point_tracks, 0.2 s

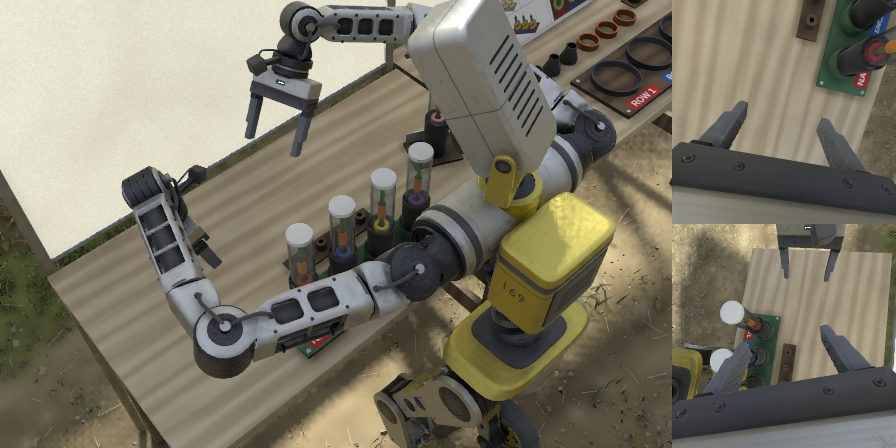R -110 -147 1281, -26 90 34, -87 -37 33, 85. L -249 40 1331, 25 45 86, 65 58 -49, 85. Base. Camera 1261, -3 -62 -78
0: (288.2, 73.2, 1.240)
1: (297.6, 149.7, 1.264)
2: (247.7, 129.9, 1.298)
10: (169.8, 214.7, 1.228)
11: (215.0, 262.3, 1.305)
12: (183.2, 227.9, 1.357)
base: (0.000, 0.000, 0.000)

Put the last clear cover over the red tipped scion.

0: (285.6, 70.1, 1.242)
1: (294.9, 146.5, 1.266)
2: (245.1, 126.8, 1.301)
10: (169.8, 214.6, 1.228)
11: (215.1, 262.2, 1.305)
12: (183.3, 227.8, 1.357)
